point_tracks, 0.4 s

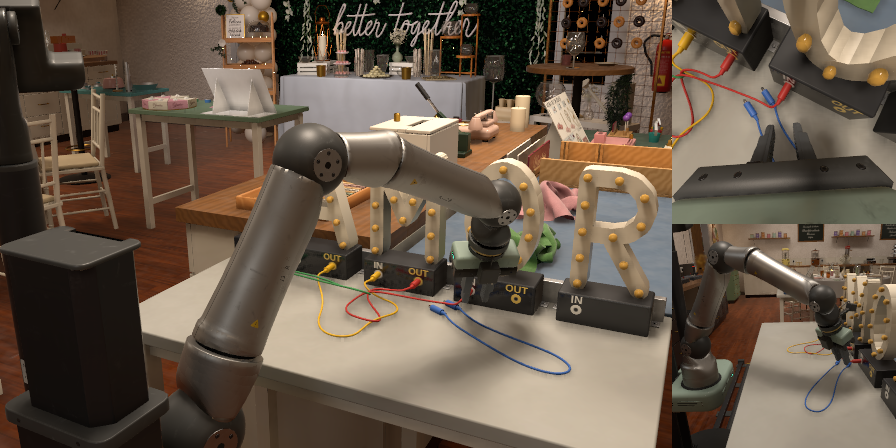R 258 131 1247, -2 74 68, 100 -3 7, 26. Base. Camera 1353, -1 -96 -30
0: (485.3, 247.6, 1.166)
1: (462.0, 294.1, 1.246)
2: (486.1, 293.1, 1.249)
base: (0.000, 0.000, 0.000)

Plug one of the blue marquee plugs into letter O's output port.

0: (490.1, 257.3, 1.181)
1: (463.2, 307.9, 1.246)
2: (484.8, 304.4, 1.260)
